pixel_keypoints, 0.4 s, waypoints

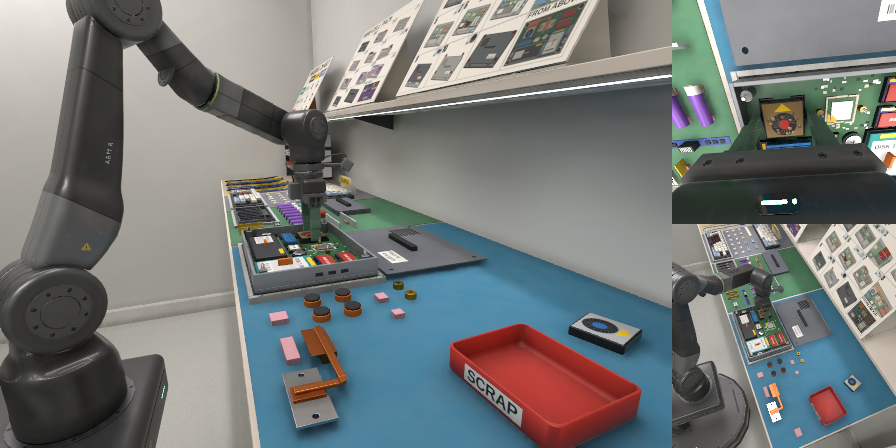R -55 16 829, 4 97 24, 30 22 -93, 66. Base. Camera 256, -3 -97 -24

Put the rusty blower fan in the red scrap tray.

R472426499471501490479511508 B500500500
